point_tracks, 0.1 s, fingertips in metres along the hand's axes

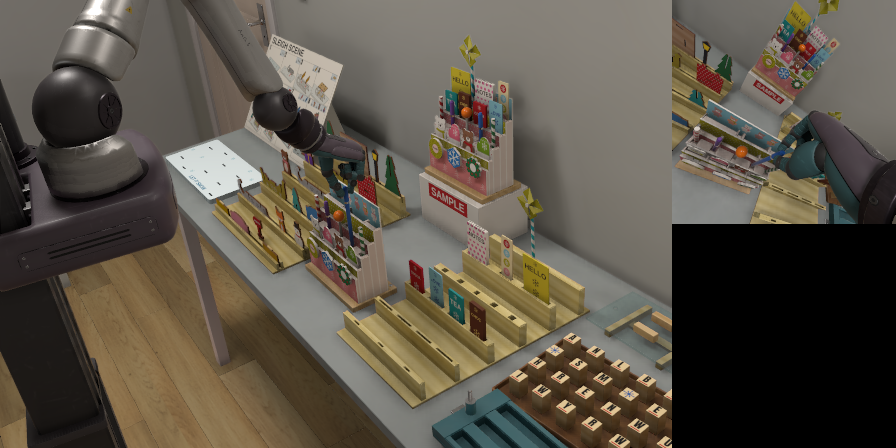R 18 -67 1438, 14 84 52, 88 -34 32, 0, tips 15 36 125, 16 56 125, 7 44 66, -10 42 59, -21 41 54. Base. Camera 917, -13 -85 -51
0: (336.1, 130.8, 1.376)
1: (340.0, 189.8, 1.435)
2: (349.3, 186.3, 1.441)
3 thumb: (0.015, 0.036, 0.125)
4 index: (0.016, 0.056, 0.125)
5 middle: (0.007, 0.044, 0.066)
6 ring: (-0.010, 0.042, 0.059)
7 little: (-0.021, 0.041, 0.054)
base: (0.000, 0.000, 0.000)

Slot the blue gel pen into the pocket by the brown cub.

0: (336.3, 132.6, 1.378)
1: (340.3, 191.3, 1.437)
2: (349.5, 187.8, 1.444)
3 thumb: (0.016, 0.041, 0.123)
4 index: (0.017, 0.052, 0.124)
7 little: (-0.020, 0.040, 0.055)
